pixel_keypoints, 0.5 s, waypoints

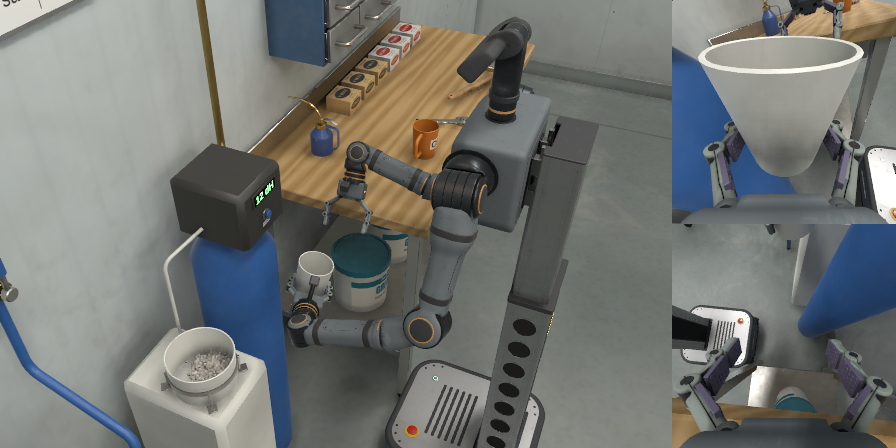R 25 15 1963, -19 98 11, -94 -21 28, 106. L -69 160 1819, 6 -44 89, 97 24 6, 82. Camera 2135, -1 -77 -64

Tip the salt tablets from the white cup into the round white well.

R515447500527513500488499500 L489574571515547558486539571
